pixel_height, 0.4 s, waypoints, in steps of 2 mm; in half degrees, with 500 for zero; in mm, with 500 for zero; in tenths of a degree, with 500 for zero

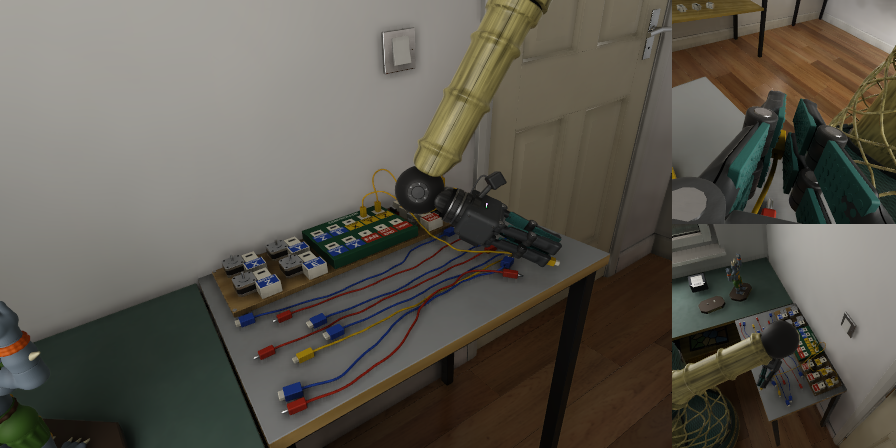R 312 388 587, 84 42 -33, -40 8 -91, 10. Base. Camera 1174, -5 46 89, 99 11 0

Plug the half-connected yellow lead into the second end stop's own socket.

R518219403519470538490 B500500500
